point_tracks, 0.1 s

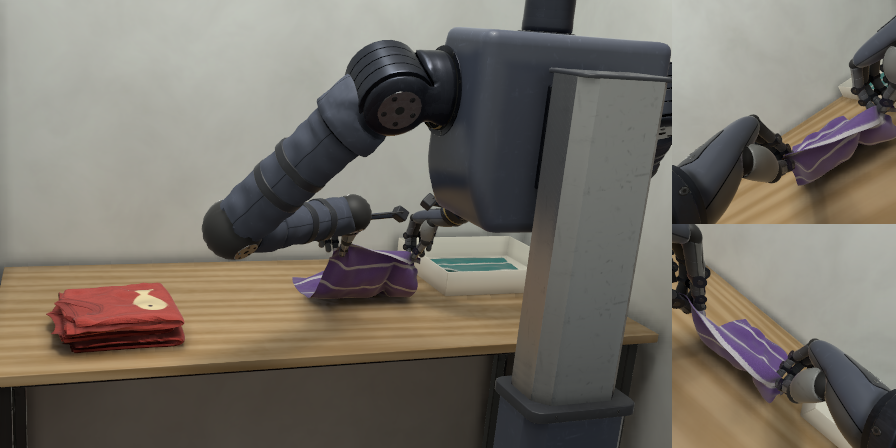R 172 67 1775, -26 89 38, -46 -46 75, 0, tips 16 46 123, 21 59 125, 4 56 125, -12 54 122, -28 56 110. L 11 50 1702, -8 72 69, 17 69 -70, 0, tips 16 -37 125, 22 -50 126, 4 -49 126, -12 -47 122, -28 -49 109. Base. Camera 610, 7 -97 -24
0: (430.0, 204.7, 1.729)
1: (415.8, 255.7, 1.767)
2: (410.9, 251.2, 1.782)
3: (0.016, 0.046, 0.123)
4: (0.021, 0.059, 0.125)
5: (0.004, 0.056, 0.125)
6: (-0.012, 0.054, 0.122)
7: (-0.028, 0.056, 0.110)
10: (345.2, 204.4, 1.620)
11: (341.1, 249.8, 1.695)
12: (339.4, 243.1, 1.709)
13: (0.016, -0.037, 0.125)
14: (0.022, -0.050, 0.126)
15: (0.004, -0.049, 0.126)
16: (-0.012, -0.047, 0.122)
17: (-0.028, -0.049, 0.109)
base: (0.000, 0.000, 0.000)

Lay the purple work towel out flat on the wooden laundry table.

0: (432.3, 214.5, 1.715)
1: (418.9, 266.3, 1.752)
2: (413.9, 261.9, 1.767)
3: (0.016, 0.056, 0.119)
4: (0.021, 0.054, 0.124)
5: (0.004, 0.053, 0.124)
10: (348.0, 216.1, 1.604)
11: (343.7, 261.2, 1.680)
12: (342.0, 254.2, 1.694)
13: (0.017, -0.053, 0.120)
14: (0.020, -0.039, 0.122)
15: (0.004, -0.044, 0.123)
